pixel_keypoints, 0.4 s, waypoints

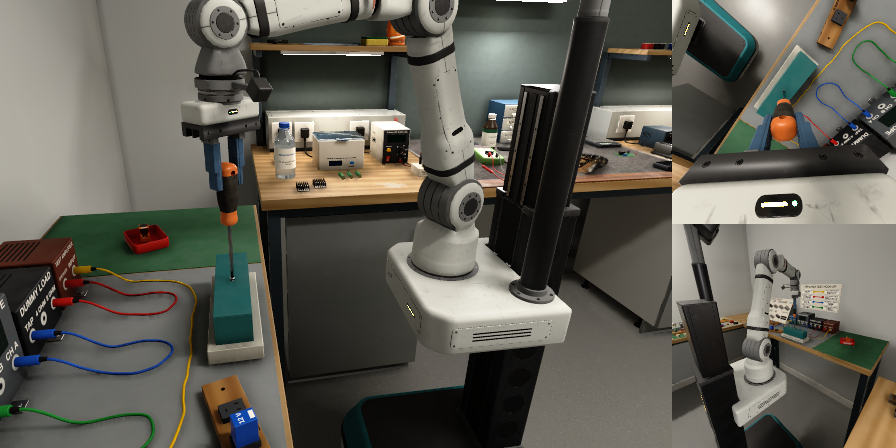R -171 -70 706, -3 92 39, -58 30 -76, 31. Base. Camera 481, 2 -92 -39

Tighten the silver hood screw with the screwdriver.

R383320503402439476377437532 B501500500
